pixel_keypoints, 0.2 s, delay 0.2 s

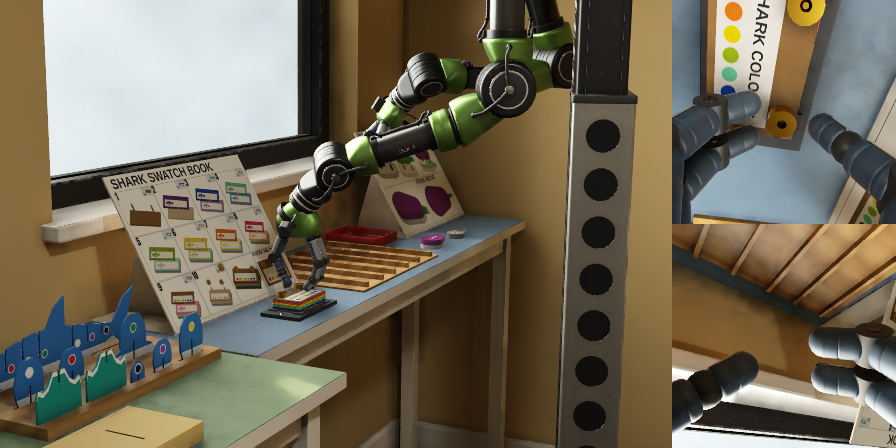R 62 -147 2340, -53 84 10, 21 24 -95, 27, tips 0 -22 129, 12 21 130, -12 22 130. L -72 108 2010, -1 98 18, -93 -7 37, 29, tips 0 24 146, 12 -22 147, -12 -22 147. Base. Camera 1270, 0 -98 -18

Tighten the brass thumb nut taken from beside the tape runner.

R555332500524398501529403499t500499500i500500500m500500500 L462491500453581499470585501t500493500i500507500m500508500
